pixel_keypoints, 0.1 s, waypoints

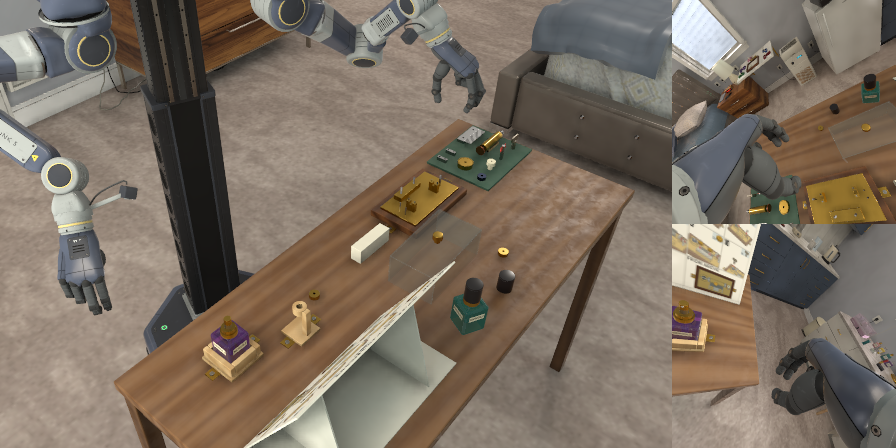R -435 140 1222, 1 77 64, 28 61 -74, 20, tips 15 29 124, 24 64 125, 6 64 125, -10 41 66, -22 39 60. L 261 -272 1455, -1 75 66, -88 -32 35, 55, tips 15 -12 124, 24 -81 126, 6 -82 125, -10 -40 66, -21 -39 59. Base. Camera 1091, 0 -75 -66

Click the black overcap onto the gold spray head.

R225531501243588504241615500t500500500i501500501m500501500r500501498l500500500 L632276497611343496638353499t500494500i499505499m500503499r500500499l500499499 B500500499
